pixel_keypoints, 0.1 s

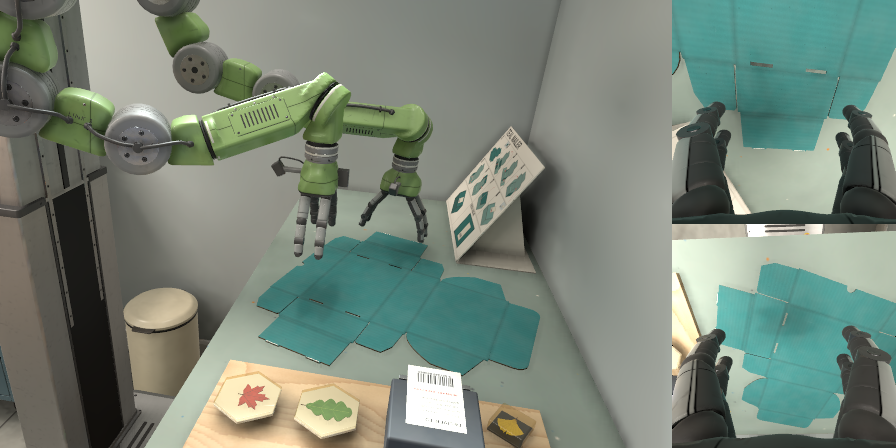R -37 19 943, -7 91 41, 15 -39 91, 126, tips 18 -74 147, 18 74 147, -18 74 147, -18 -74 147. L 141 6 1200, -12 90 42, -92 -26 30, 126, tips 18 74 147, 18 -74 147, -18 -74 147, -18 74 147. Base. Camera 1381, 7 -91 -41

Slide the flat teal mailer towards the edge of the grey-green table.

R483425499472538499486491499 L564434499528491499585514499i500500500m500500500r500500500 B512526500
